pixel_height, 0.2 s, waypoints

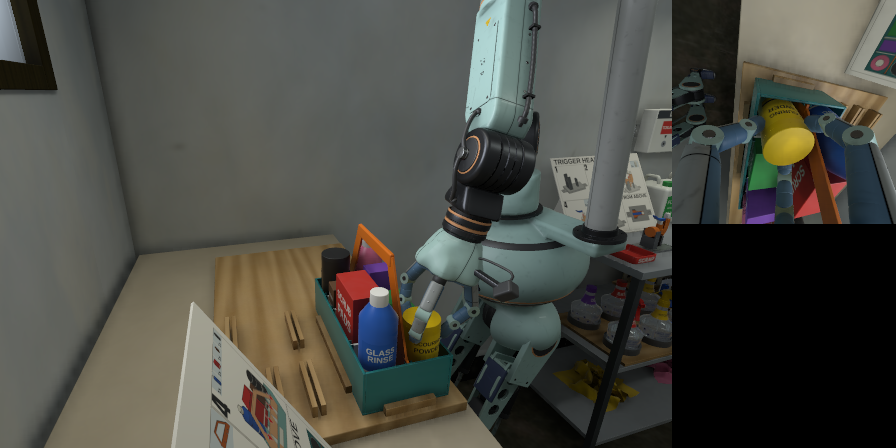R 129 326 475, -28 96 -1, -96 -28 -1, 51, tips 0 -32 146, 29 17 146, -29 18 146. Base. Camera 455, 0 33 94, 100 0 0

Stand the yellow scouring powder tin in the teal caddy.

R423323129500500500516t500491500i507504500m494504500 B500500500
